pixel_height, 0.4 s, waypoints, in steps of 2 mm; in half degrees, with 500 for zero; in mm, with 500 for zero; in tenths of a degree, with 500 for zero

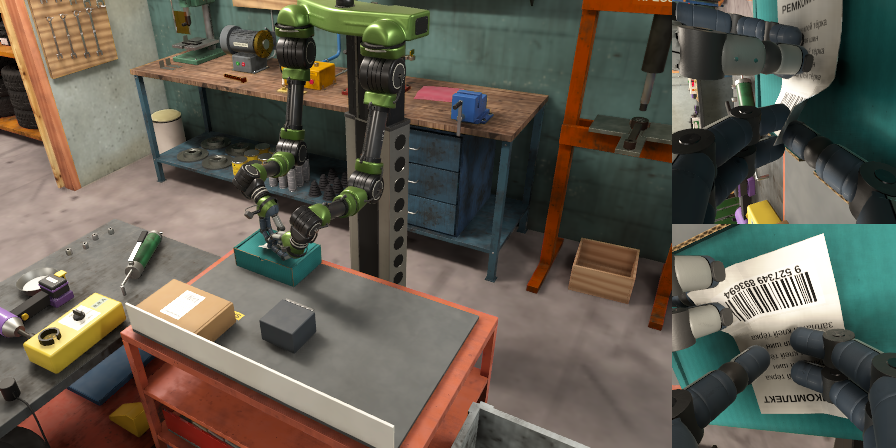R -247 1043 1636, 21 92 -32, -68 37 63, 12, tips 0 -18 146, 12 12 145, -12 11 144. L -248 1029 1578, -64 44 63, 31 90 -30, 0, tips 0 7 145, 12 -4 146, -12 -6 146. Base. Camera 1968, -2 52 86, 100 4 0

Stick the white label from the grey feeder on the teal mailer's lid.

R276241459500501500513t500500500i500511504m500515506 L273243474500500500503t500504500i500496500m500495500 B499500500
